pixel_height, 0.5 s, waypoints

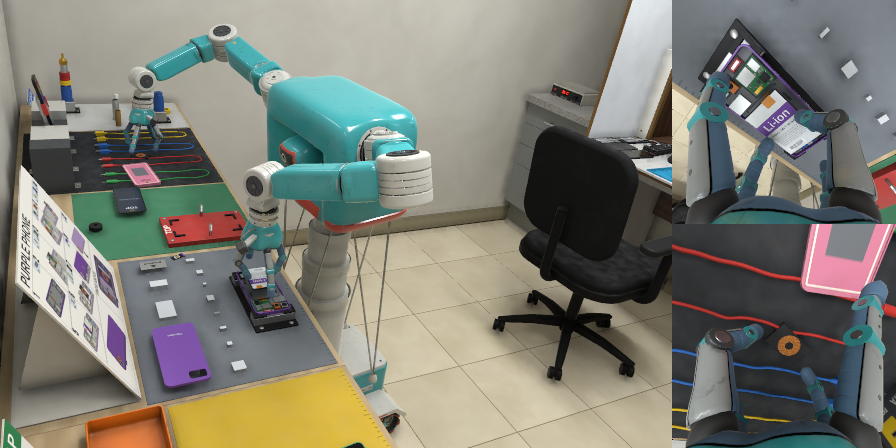R -549 703 1766, -1 100 -8, -100 0 10, 62, tips 0 -38 123, 92 0 112, 0 38 123, -92 0 112. L -89 674 1039, -1 100 0, -91 -1 -41, 36, tips 0 24 123, 76 0 122, 0 -25 123, -76 0 121. Base. Camera 740, 5 46 89, 99 -11 0

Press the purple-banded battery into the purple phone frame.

R142145037t500500500i504500496m500500500r496500496 L261275057500500500485t500492497i500500500m500511496 B500500500
